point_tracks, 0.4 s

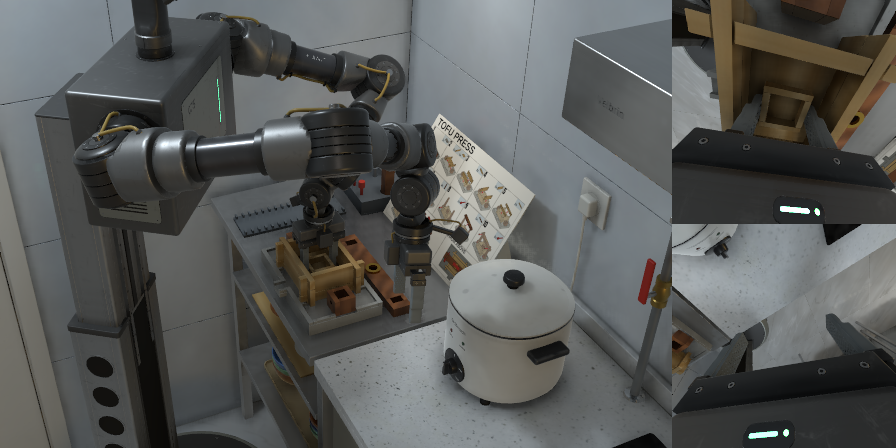R 127 138 1608, -4 93 36, 16 36 -92, 110. L -39 92 2071, 0 82 57, 91 -23 33, 57. Base. Camera 1316, 0 -83 -56
0: (410.7, 237.8, 1.565)
1: (397.7, 284.6, 1.668)
2: (414.9, 316.2, 1.548)
10: (317.6, 220.1, 2.003)
11: (333.3, 258.8, 2.084)
12: (302.7, 266.9, 2.058)
base: (0.000, 0.000, 0.000)

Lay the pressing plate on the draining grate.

0: (410.7, 237.8, 1.565)
1: (397.7, 284.5, 1.668)
2: (414.9, 316.2, 1.548)
10: (317.7, 221.8, 2.005)
11: (331.1, 261.0, 2.084)
12: (305.1, 268.0, 2.062)
